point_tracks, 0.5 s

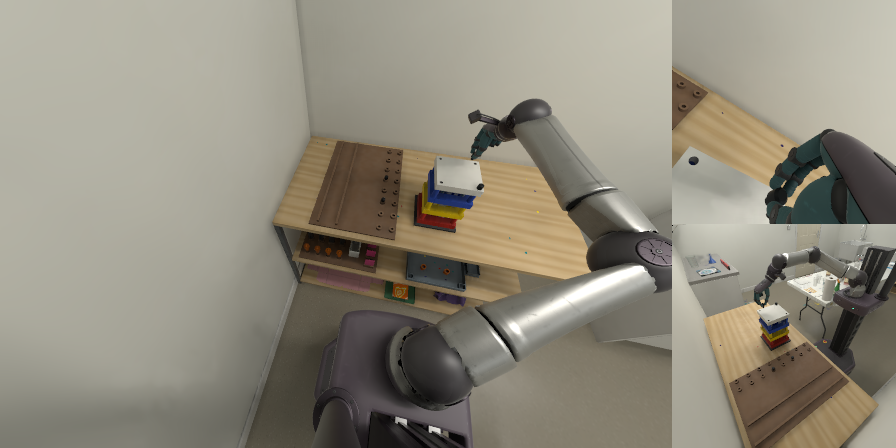R 473 -240 756, 1 51 86, 33 -81 47, 10, tips 15 33 124, 23 58 125, 6 59 125, -10 43 56, -22 42 51. Base. Camera 800, 0 -55 -84
0: (496.9, 119.7, 0.653)
1: (474.9, 154.8, 0.749)
2: (475.3, 148.9, 0.763)
3: (0.015, 0.033, 0.124)
4: (0.023, 0.058, 0.125)
5: (0.006, 0.059, 0.125)
6: (-0.010, 0.043, 0.056)
7: (-0.022, 0.042, 0.051)
base: (0.000, 0.000, 0.000)

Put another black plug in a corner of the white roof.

0: (501.9, 124.4, 0.675)
1: (480.3, 156.9, 0.773)
2: (480.5, 153.1, 0.783)
3: (0.015, 0.040, 0.122)
4: (0.023, 0.055, 0.124)
5: (0.006, 0.055, 0.123)
7: (-0.022, 0.041, 0.051)
